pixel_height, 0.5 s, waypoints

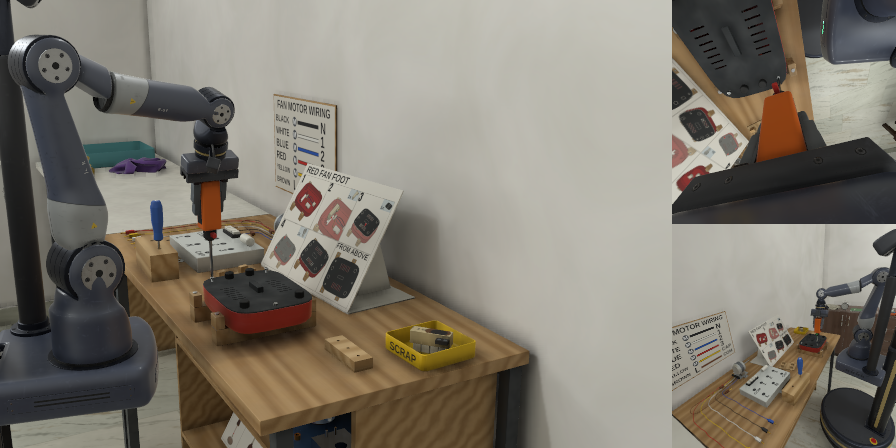R -274 368 1549, -13 96 23, -87 0 -49, 42. Base. Camera 617, 0 25 97, 100 0 0

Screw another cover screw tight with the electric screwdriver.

R207211239500500500490 B500500500
